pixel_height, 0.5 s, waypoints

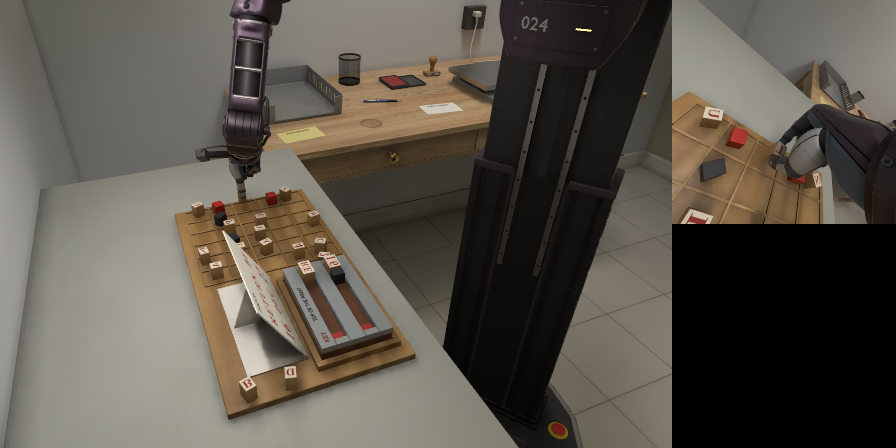R -194 533 917, 0 100 1, -25 -1 97, 7, tips 13 24 104, 13 51 105, 6 37 56, -8 34 51, -17 33 46. Base. Camera 591, 0 56 83, 100 0 0

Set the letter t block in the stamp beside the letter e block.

R255192095500545499493t501517494i503483493m500501496r500501497l500501497 B500500500
